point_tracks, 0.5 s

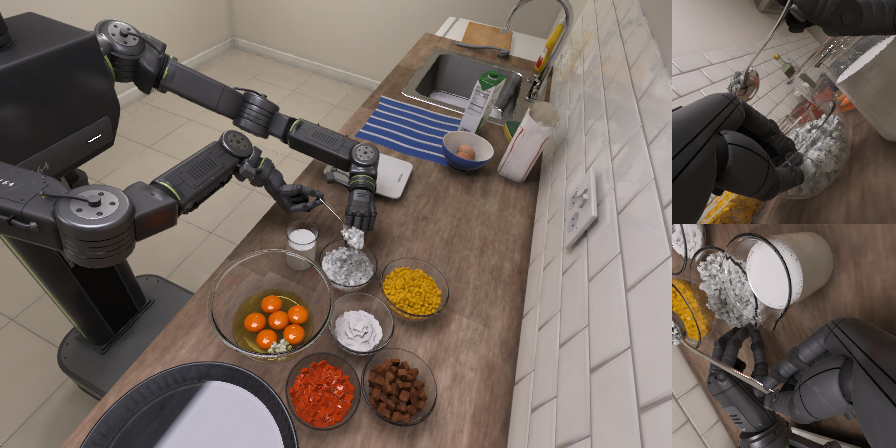R -38 -55 804, 100 0 2, -1 85 53, 0, tips 12 33 105, 21 43 106, 4 42 103, -9 36 47, -18 35 43. L 31 39 819, -13 98 15, 2 -15 99, 0, tips 13 -33 104, 19 -45 105, 5 -46 105, -9 -36 47, -18 -35 43. Camera 664, 10 -68 -73
0: (261.2, 197.2, 0.802)
1: (317.4, 193.2, 0.799)
2: (317.5, 201.4, 0.810)
3: (0.012, 0.033, 0.105)
4: (0.021, 0.043, 0.106)
5: (0.004, 0.042, 0.103)
6: (-0.009, 0.036, 0.047)
7: (-0.018, 0.035, 0.043)
10: (356.7, 186.1, 0.801)
11: (349.2, 240.0, 0.829)
12: (349.4, 241.9, 0.809)
13: (0.013, -0.033, 0.104)
14: (0.019, -0.045, 0.105)
15: (0.005, -0.046, 0.105)
16: (-0.009, -0.036, 0.047)
17: (-0.018, -0.035, 0.043)

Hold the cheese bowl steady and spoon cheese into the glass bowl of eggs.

0: (245.5, 195.2, 0.764)
1: (304.3, 190.5, 0.759)
2: (304.7, 199.3, 0.769)
3: (0.013, 0.051, 0.098)
4: (0.018, 0.033, 0.102)
5: (0.004, 0.036, 0.101)
10: (356.6, 186.0, 0.801)
11: (349.2, 240.0, 0.829)
12: (349.4, 241.8, 0.809)
13: (0.014, -0.042, 0.101)
14: (0.018, -0.038, 0.103)
15: (0.004, -0.042, 0.103)
16: (-0.009, -0.035, 0.047)
